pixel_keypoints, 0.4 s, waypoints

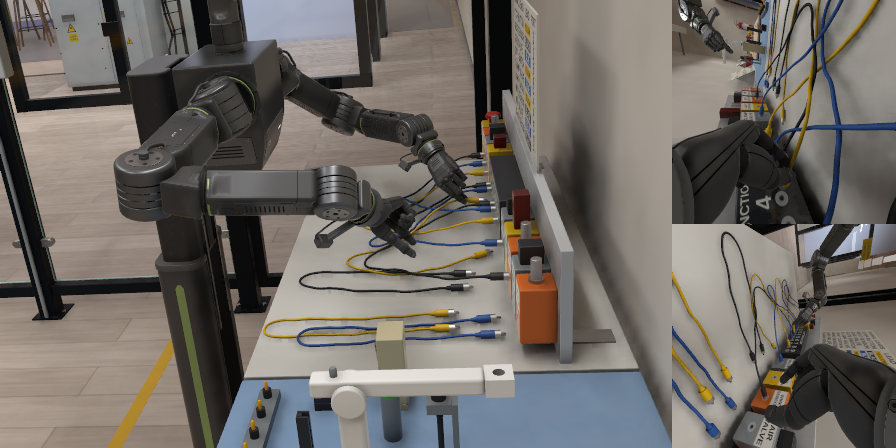R 126 37 1339, 72 66 22, 10 -42 90, 20, tips 13 17 105, 13 62 106, 5 37 62, -8 34 55, -18 32 50. L 291 -58 1812, 71 69 18, 11 -36 93, 0, tips 10 -32 105, 14 -46 106, 5 -38 54, -8 -36 48, -18 -35 43. Base. Camera 721, -10 -92 -38

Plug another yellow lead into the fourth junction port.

R523460500572537502573524498t500499500i500500500m500500500l500500500 L589406500t503490497i501510496m500500501r500500501l500500500 B500500500
